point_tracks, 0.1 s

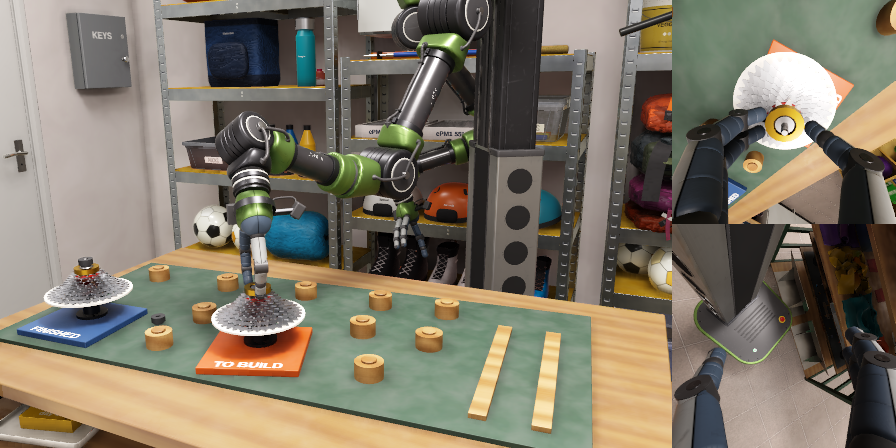R 228 72 1775, 10 93 -34, -59 -22 -77, 126, tips 0 -75 146, 12 74 147, -12 74 147. L -129 95 977, 1 97 25, 27 24 -93, 42, tips 0 32 145, 12 -27 146, -12 -28 147. Base. Camera 1352, -2 -97 -24
0: (406.2, 209.8, 1.816)
1: (423.5, 251.8, 1.831)
2: (399.2, 242.4, 1.718)
3: (0.000, -0.075, 0.146)
4: (0.012, 0.074, 0.147)
5: (-0.012, 0.074, 0.147)
10: (252.7, 209.5, 0.946)
11: (259.1, 287.4, 0.948)
12: (253.6, 274.9, 1.006)
13: (0.000, 0.032, 0.145)
14: (0.012, -0.027, 0.146)
15: (-0.012, -0.028, 0.147)
base: (0.000, 0.000, 0.000)

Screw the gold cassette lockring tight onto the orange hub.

0: (406.2, 209.8, 1.815)
1: (423.4, 251.8, 1.831)
2: (399.2, 242.4, 1.718)
10: (251.8, 209.0, 0.946)
11: (266.8, 284.4, 0.957)
12: (245.7, 277.0, 0.994)
13: (0.000, 0.028, 0.144)
14: (0.012, -0.024, 0.145)
15: (-0.012, -0.024, 0.146)
